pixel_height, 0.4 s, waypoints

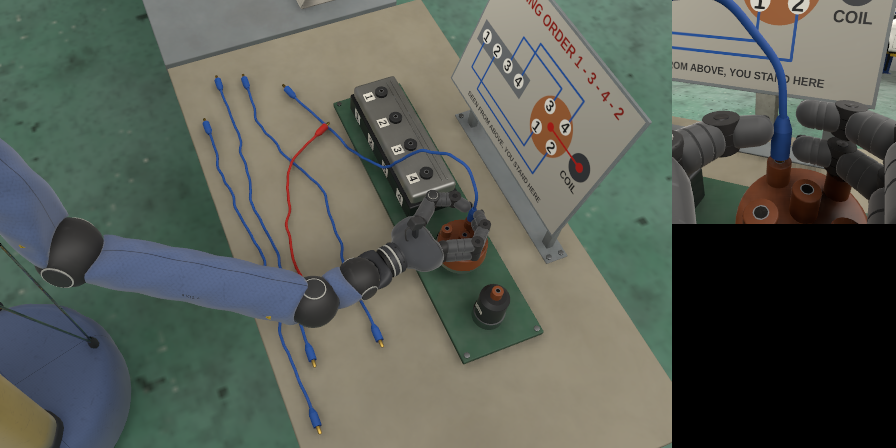R 253 1109 700, 84 0 54, 53 -2 -84, 15, tips 0 -19 159, 15 18 160, -15 18 160. Base. Camera 1251, -1 85 52, 100 1 0

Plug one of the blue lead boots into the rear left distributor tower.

R475209147502500501493t500504500i500495500m500495499 B500500500
